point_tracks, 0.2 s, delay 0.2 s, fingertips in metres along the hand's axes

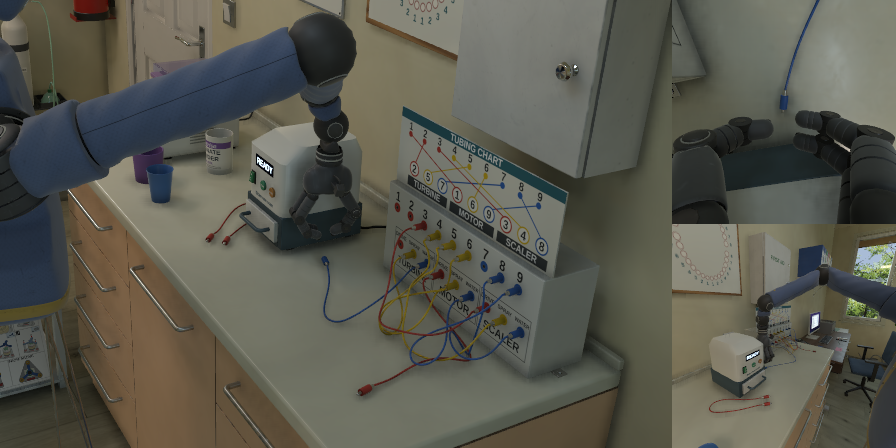R -26 23 2110, -6 90 43, -96 7 -28, 24, tips 0 -24 159, 15 22 160, -15 22 160. Base. Camera 1909, 5 -90 -44
0: (326.5, 185.0, 2.058)
1: (332.7, 232.6, 2.116)
2: (314.2, 234.0, 2.104)
3 thumb: (0.000, -0.024, 0.159)
4 index: (0.015, 0.022, 0.160)
5 middle: (-0.015, 0.022, 0.160)
base: (0.000, 0.000, 0.000)

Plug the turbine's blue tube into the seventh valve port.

0: (325.9, 195.6, 2.069)
1: (332.1, 242.7, 2.127)
2: (313.7, 244.1, 2.115)
5 middle: (-0.015, 0.023, 0.160)
